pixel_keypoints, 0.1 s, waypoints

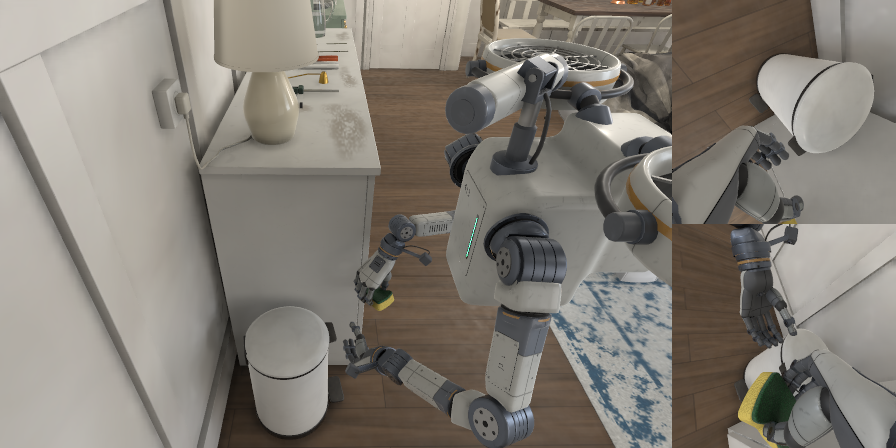R 112 206 1186, 1 70 71, -74 49 -47, 42, tips 16 12 125, 21 70 126, 4 68 126, -13 64 123, -27 64 109. L 40 301 1115, -35 -54 76, 19 -84 -51, 50, tips 15 -15 125, 21 -79 125, 4 -79 125, -12 -80 122, -27 -82 109. Camera 1360, 2 -80 -60

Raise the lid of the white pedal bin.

R539578515542609512531622518t499508500i500496500m500498499r500499499 L531728517516660514510688517t500500500i500500500m500500500
